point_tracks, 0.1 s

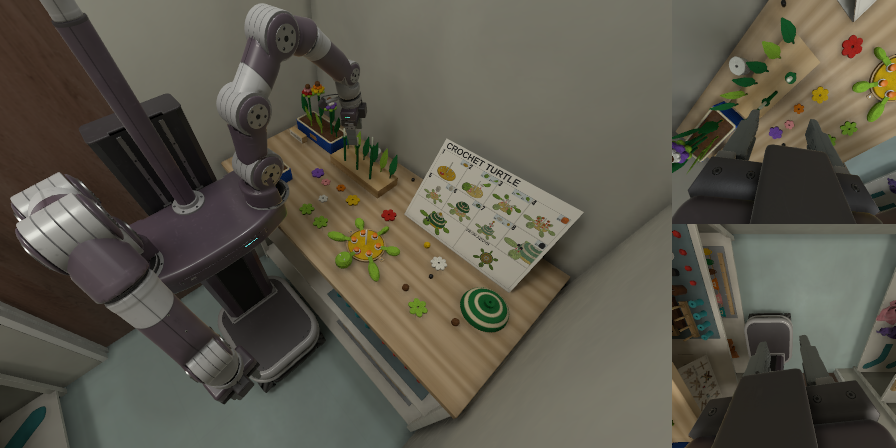R -205 363 684, 5 61 79, -64 63 -45, 44. L 67 -311 1027, 17 51 84, -24 85 -47, 68. Base. Camera 876, -4 -61 -79
0: (227.4, 370.0, 0.589)
1: (255.6, 370.1, 0.698)
2: (234.1, 394.3, 0.670)
10: (349.8, 102.6, 0.926)
11: (351.6, 141.6, 1.007)
12: (357.1, 123.4, 1.047)
base: (0.000, 0.000, 0.000)

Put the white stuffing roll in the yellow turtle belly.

0: (227.5, 370.0, 0.590)
1: (255.6, 370.2, 0.698)
2: (234.1, 394.3, 0.670)
10: (355.2, 94.3, 0.957)
11: (360.1, 132.3, 1.037)
12: (359.0, 115.0, 1.081)
